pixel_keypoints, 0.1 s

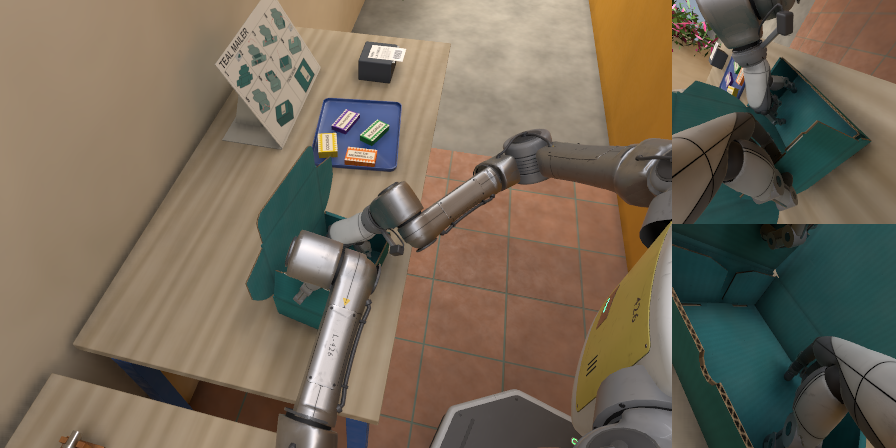R 22 83 1133, 2 53 84, -100 2 1, 49, tips 11 6 134, 16 95 135, 7 47 80, -11 44 71. L -66 136 951, -39 66 64, -32 56 -77, 0, tips 18 -43 123, 19 -58 123, 7 -49 68, -11 -47 60. Base. Camera 957, -3 -62 -78

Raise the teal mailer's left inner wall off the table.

R509518515525555513494556514t500501501i502506500m500500500r500499501 L481564479459618489463607488t500501500i500499500m500500500r500501500 B500500500
